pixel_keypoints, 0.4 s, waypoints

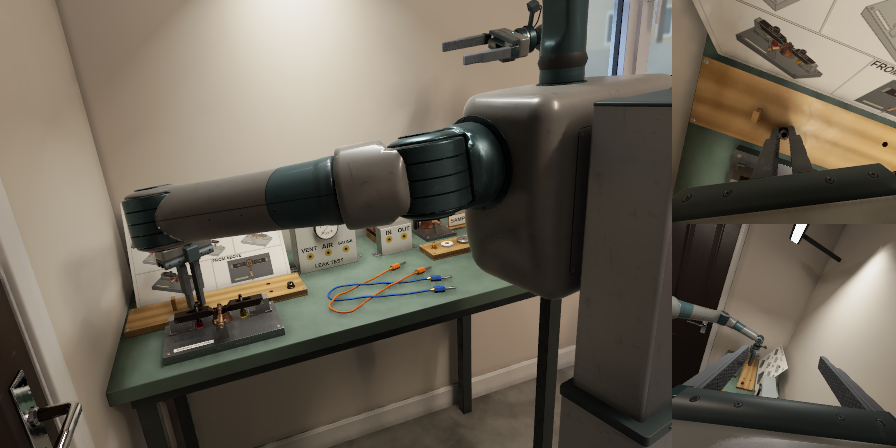R 316 -447 1167, -98 21 -8, -18 -55 81, 128. L -354 197 1134, 10 94 32, 68 -30 66, 17. Base. Camera 546, -10 -94 -32

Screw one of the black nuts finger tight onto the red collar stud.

R662231500 L351547499364609494356614504 B500500500
